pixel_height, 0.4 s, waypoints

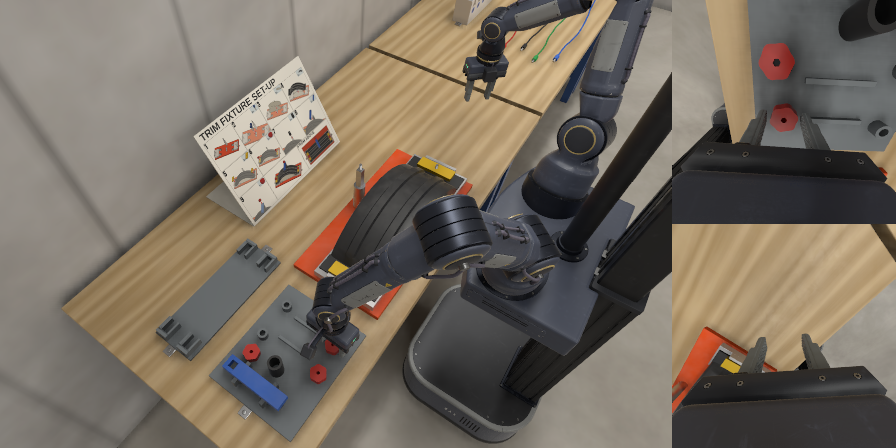R 414 874 1122, 0 100 0, 99 0 15, 50. L -14 1020 411, 0 100 0, -79 0 61, 49. Base. Camera 1046, -1 80 60, 100 1 0

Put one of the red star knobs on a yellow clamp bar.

R476094172500501500500 L332343025500501500460 B500500500
